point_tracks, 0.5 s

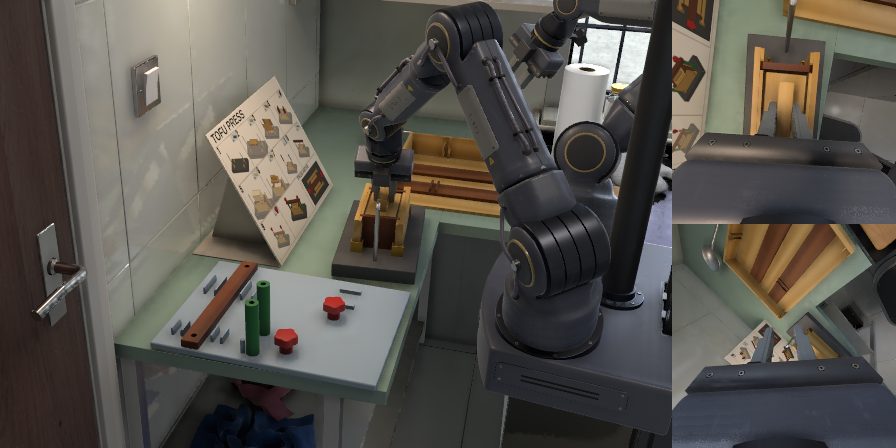R 362 -291 1688, -43 60 67, 42 79 -44, 29. L 99 -59 1644, 5 61 79, 98 10 -14, 20. Base. Camera 1598, 3 -89 -45
0: (542.6, 41.0, 1.608)
1: (501.9, 75.8, 1.699)
2: (513.9, 92.5, 1.677)
10: (383.0, 154.3, 1.549)
11: (393.0, 194.9, 1.641)
12: (373.6, 193.0, 1.647)
base: (0.000, 0.000, 0.000)

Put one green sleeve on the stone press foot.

0: (542.7, 41.0, 1.608)
1: (502.0, 75.8, 1.699)
2: (513.9, 92.5, 1.677)
10: (383.4, 150.1, 1.544)
11: (396.9, 191.4, 1.636)
12: (370.2, 188.8, 1.643)
